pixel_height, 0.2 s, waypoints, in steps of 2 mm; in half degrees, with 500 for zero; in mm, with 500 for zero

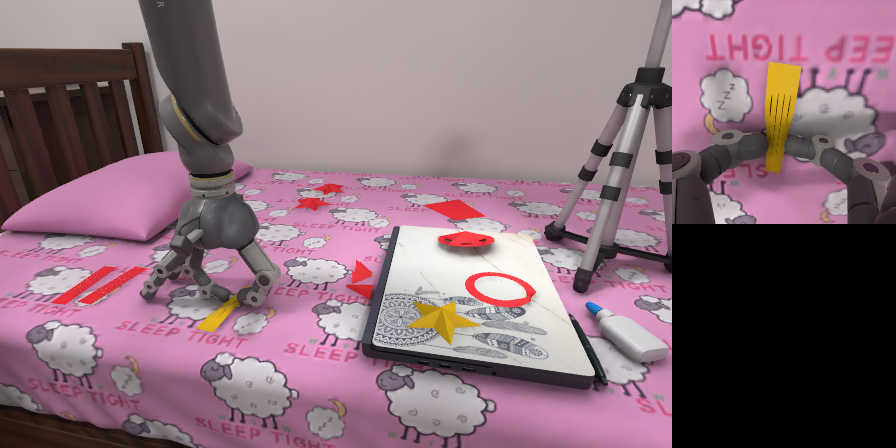R -173 347 530, 0 100 1, -96 0 28, 15, tips 0 -27 157, 30 124 157, 0 11 160, -30 124 157. Camera 930, -1 39 92, 100 2 0

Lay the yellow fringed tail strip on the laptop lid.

R229300290500500500498t500498501i500499500m500496501r500500501
